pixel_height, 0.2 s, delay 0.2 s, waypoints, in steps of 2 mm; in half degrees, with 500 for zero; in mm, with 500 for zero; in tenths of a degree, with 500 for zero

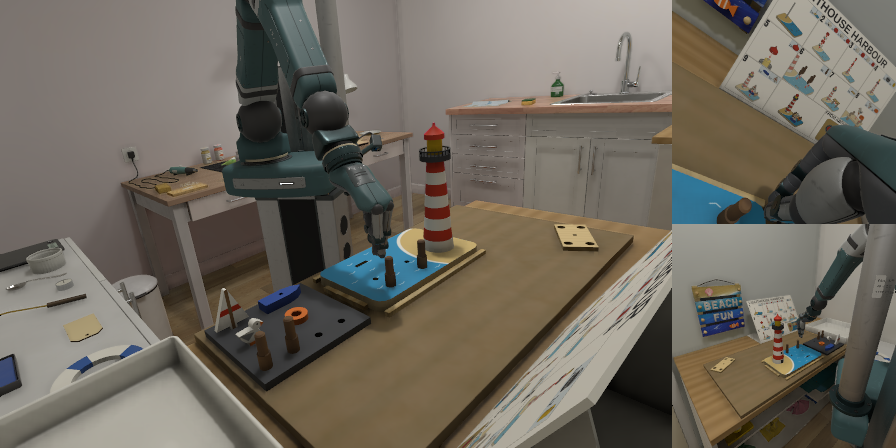R 37 267 604, 3 100 1, 38 0 -93, 0, tips 14 42 125, 16 53 126, 6 44 65. Base. Camera 1239, -4 34 94, 99 12 0

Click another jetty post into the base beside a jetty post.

R343256491503531487511t501486499i498512500m500500505 B500500500
